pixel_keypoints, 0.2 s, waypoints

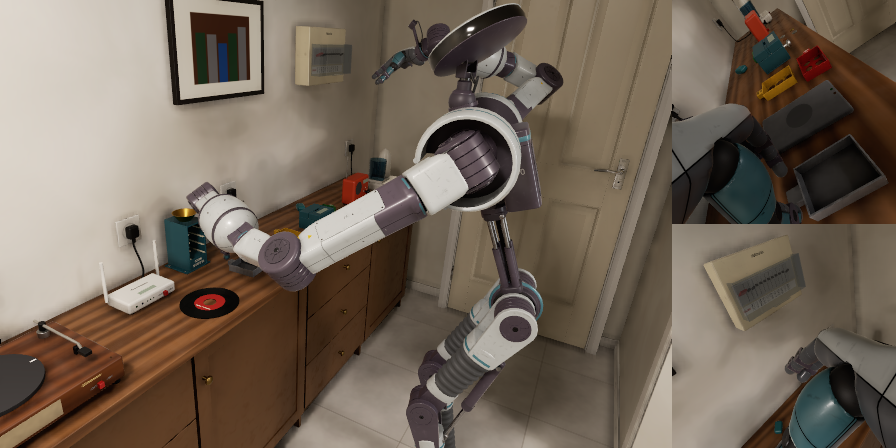R 161 -538 1737, -76 62 19, -5 -34 94, 119, tips 21 -14 152, 30 130 154, 6 130 155. L -357 94 1619, -9 92 39, -41 32 -85, 21, tips 21 -29 153, 23 -86 154, 8 -55 93. Base. Camera 771, 5 -93 -38

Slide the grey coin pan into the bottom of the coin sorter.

R568248500 L395498505391549503400541508t500500500i500500500m500500500
